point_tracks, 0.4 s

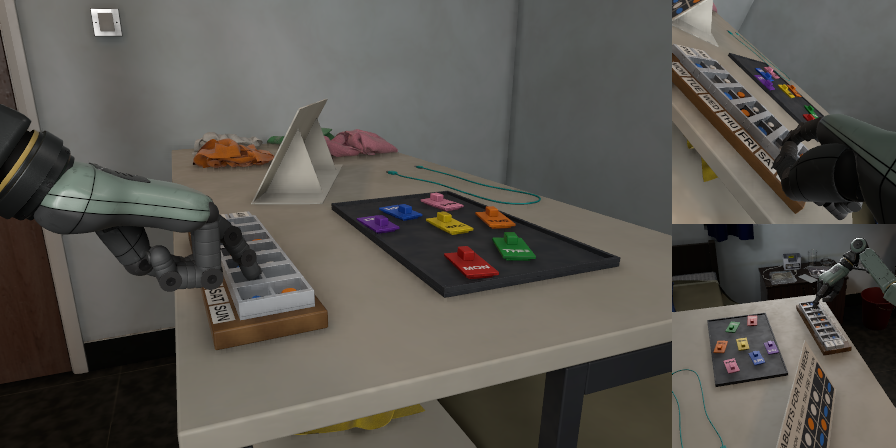R -137 79 452, 20 90 39, 79 -38 47, 0, tips 41 93 113, 37 132 145, 7 48 77, -13 45 71. Base. Camera 230, -3 -96 -29
0: (140.6, 187.8, 0.404)
1: (176.4, 312.8, 0.447)
2: (196.6, 302.8, 0.456)
3: (0.041, 0.093, 0.113)
4: (0.037, 0.132, 0.145)
5: (0.007, 0.048, 0.077)
6: (-0.013, 0.045, 0.071)
base: (0.000, 0.000, 0.000)

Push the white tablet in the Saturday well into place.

0: (139.0, 193.9, 0.408)
1: (174.5, 317.3, 0.451)
2: (194.7, 307.3, 0.460)
3: (0.042, 0.093, 0.114)
6: (-0.013, 0.046, 0.070)
base: (0.000, 0.000, -0.001)
